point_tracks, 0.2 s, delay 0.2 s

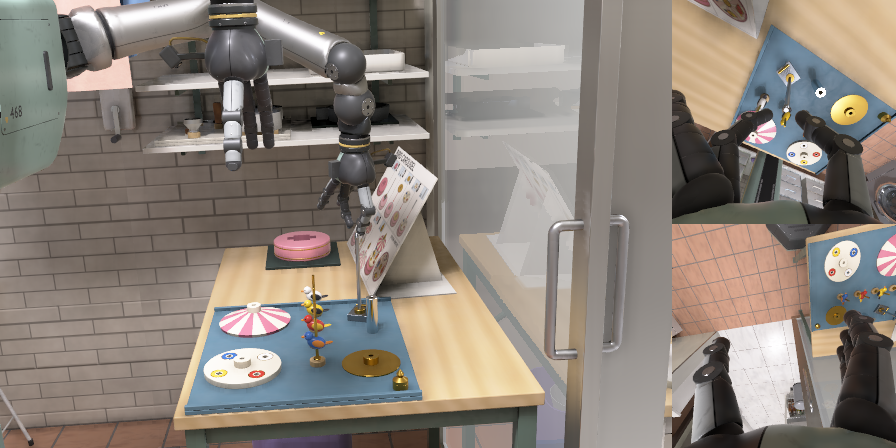R -119 -99 924, 4 96 27, 4 -27 96, 126, tips 0 -75 145, 23 74 147, 0 74 147, -23 74 147. L 37 -2 1415, 1 94 34, 47 29 -83, 25, tips 0 23 145, 23 -103 129, 0 -21 146, -23 -102 129. Base. Camera 591, -4 -96 -27
0: (234.9, 49.6, 0.892)
1: (232.5, 156.0, 0.853)
2: (251.0, 137.0, 0.994)
3: (0.000, -0.075, 0.145)
4: (0.023, 0.074, 0.147)
5: (0.000, 0.074, 0.147)
6: (-0.023, 0.074, 0.147)
10: (353.7, 162.9, 1.375)
11: (359.9, 225.5, 1.397)
12: (348.4, 218.8, 1.434)
13: (0.000, 0.023, 0.145)
14: (0.023, -0.103, 0.129)
15: (0.000, -0.021, 0.146)
16: (-0.023, -0.102, 0.129)
base: (0.000, 0.000, 0.000)

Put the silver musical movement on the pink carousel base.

0: (235.2, 49.6, 0.891)
1: (233.0, 156.1, 0.853)
2: (251.3, 137.0, 0.994)
10: (356.1, 199.1, 1.394)
11: (362.2, 260.5, 1.415)
12: (350.8, 252.8, 1.454)
13: (0.000, 0.022, 0.144)
14: (0.023, -0.102, 0.130)
16: (-0.023, -0.103, 0.129)
